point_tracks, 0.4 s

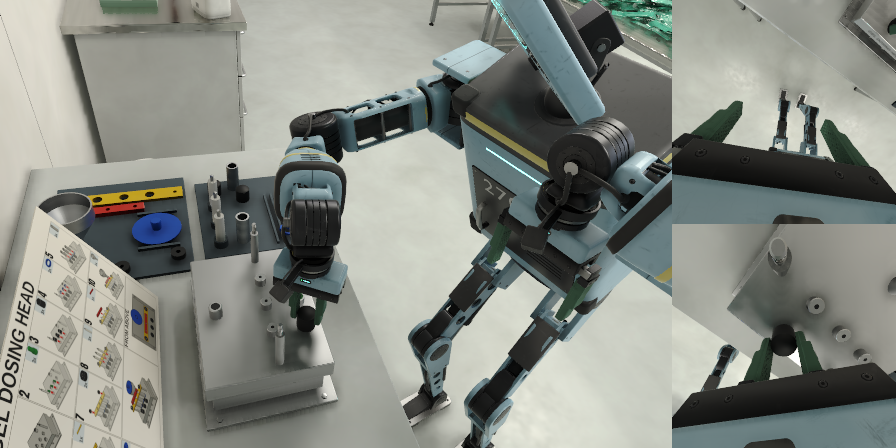R -51 155 872, -9 76 65, -95 -26 16, 32. L 266 79 692, -8 75 66, -57 -57 59, 110. Base. Camera 1612, 8 -75 -65
0: (310.1, 263.7, 0.794)
1: (320.1, 316.6, 0.868)
2: (291.8, 308.1, 0.876)
10: (559.8, 214.1, 0.614)
11: (492.0, 251.6, 0.731)
12: (567.0, 312.2, 0.654)
base: (0.000, 0.000, 0.000)

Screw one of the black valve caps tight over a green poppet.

0: (308.2, 264.6, 0.797)
1: (309.3, 322.4, 0.860)
2: (301.1, 303.9, 0.889)
10: (559.1, 214.5, 0.614)
11: (491.5, 251.9, 0.731)
12: (566.4, 312.5, 0.654)
